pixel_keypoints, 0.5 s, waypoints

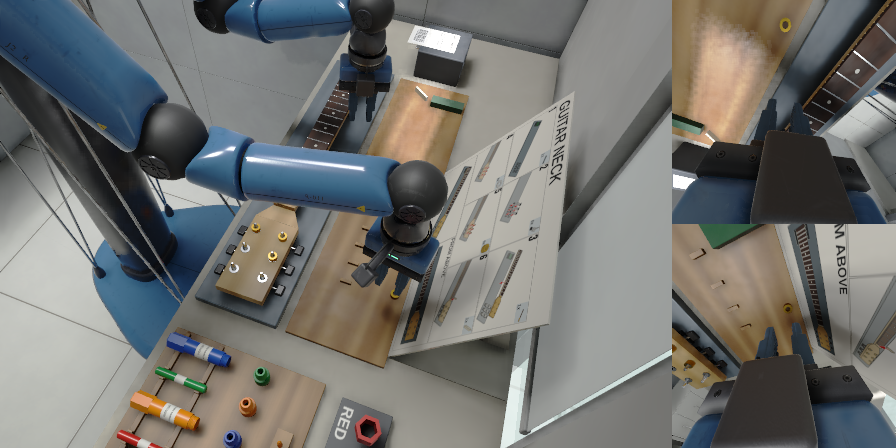R 89 90 752, -4 58 82, 86 43 -26, 23. L 50 -227 958, -4 57 82, -100 -4 -2, 23. Base. Camera 742, 3 -57 -82

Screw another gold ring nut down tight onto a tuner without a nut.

R572532546548582539572598542 L557203578541283563557274577 B500500500
